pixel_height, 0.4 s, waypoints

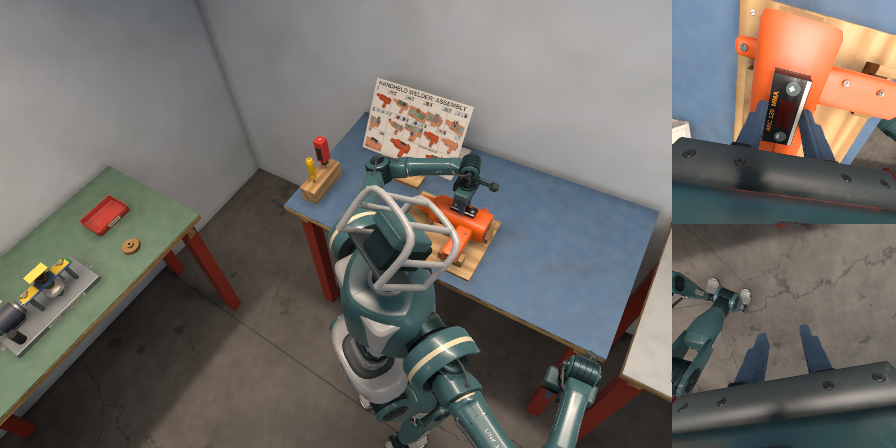R 421 1314 364, 0 100 0, 85 0 -53, 38. L 292 1340 1035, 0 100 0, -57 0 -82, 39. Base. Camera 1471, -10 80 60, 99 12 0

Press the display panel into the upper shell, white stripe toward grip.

L464208121500500500490 B500500500
